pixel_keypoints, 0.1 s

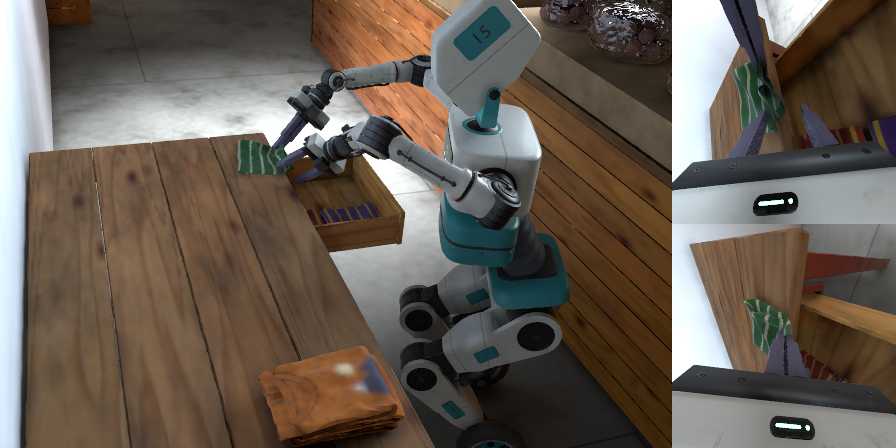R -171 -230 2307, -63 77 -5, 66 57 50, 3. L -135 -149 2236, -73 30 62, 66 56 51, 62. Base. Camera 1864, 6 -84 -53

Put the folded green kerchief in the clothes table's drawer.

R467337500440382501444386499 L483401500461433499445411501 B500500500
